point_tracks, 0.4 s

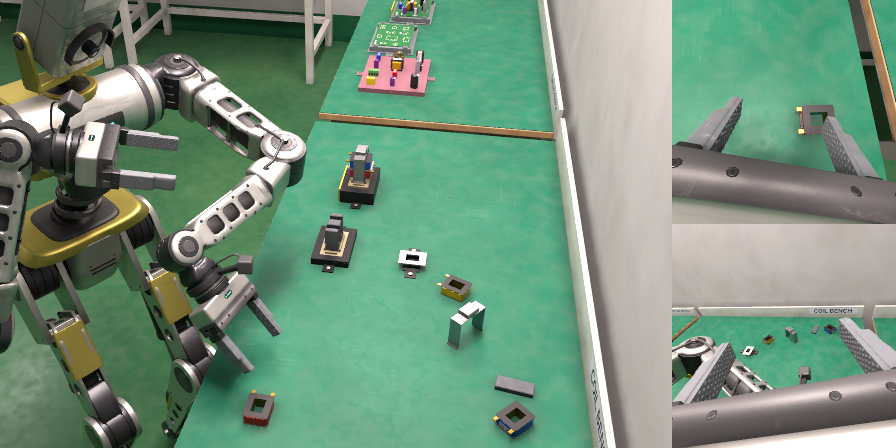R -241 -89 1062, 97 9 23, 15 53 -83, 110. L -127 205 1230, 60 78 21, -43 52 -74, 85. Base. Camera 972, 0 -81 -58
0: (80.0, 151.2, 1.034)
1: (169.2, 140.9, 1.116)
2: (165.7, 182.9, 1.008)
10: (213.5, 291.4, 1.206)
11: (242.7, 366.8, 1.192)
12: (274.2, 326.1, 1.269)
base: (0.000, 0.000, 0.000)

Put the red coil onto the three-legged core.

0: (79.9, 151.3, 1.034)
1: (169.0, 140.9, 1.116)
2: (165.5, 182.9, 1.008)
10: (196.0, 337.1, 1.162)
11: (236.9, 409.8, 1.159)
12: (257.3, 362.0, 1.242)
